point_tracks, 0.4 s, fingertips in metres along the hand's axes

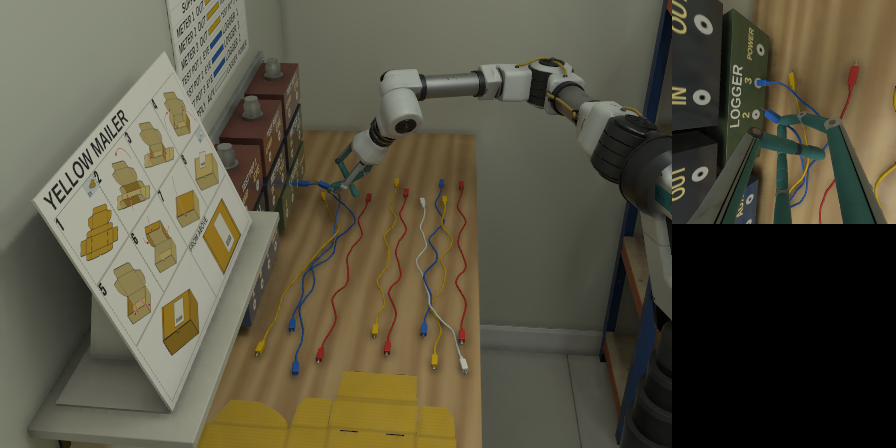R -7 -89 1934, -51 51 69, 64 76 -9, 31, tips 0 53 154, 1 -2 195, -10 2 198. Base. Camera 1038, -3 -85 -53
0: (358.7, 157.3, 1.851)
1: (325.3, 177.6, 1.937)
2: (338.9, 193.8, 1.932)
3 thumb: (0.000, 0.053, 0.154)
4 index: (0.001, -0.002, 0.195)
5 middle: (-0.010, 0.002, 0.198)
base: (0.000, 0.000, 0.000)

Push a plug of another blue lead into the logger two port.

0: (358.4, 156.2, 1.874)
1: (318.6, 180.1, 1.937)
2: (338.8, 196.6, 1.945)
3 thumb: (0.000, 0.053, 0.155)
4 index: (-0.022, -0.001, 0.185)
5 middle: (0.009, -0.004, 0.191)
